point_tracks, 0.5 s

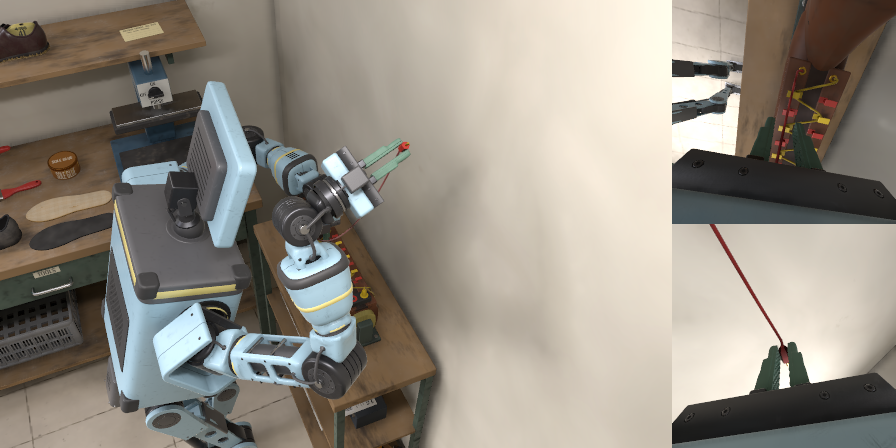R 105 -123 1082, 81 -57 11, -57 -82 1, 12. L -47 51 1912, -1 69 72, 93 -27 27, 26. Base. Camera 1617, 0 -69 -73
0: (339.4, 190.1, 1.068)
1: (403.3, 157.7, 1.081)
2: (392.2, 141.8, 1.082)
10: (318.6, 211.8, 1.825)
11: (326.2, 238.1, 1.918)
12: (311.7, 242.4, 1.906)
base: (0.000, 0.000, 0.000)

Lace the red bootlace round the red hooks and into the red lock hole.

0: (339.0, 190.3, 1.068)
1: (400.8, 154.8, 1.081)
2: (393.9, 145.1, 1.081)
10: (323.6, 215.4, 1.771)
11: (331.2, 242.3, 1.864)
12: (316.4, 246.8, 1.852)
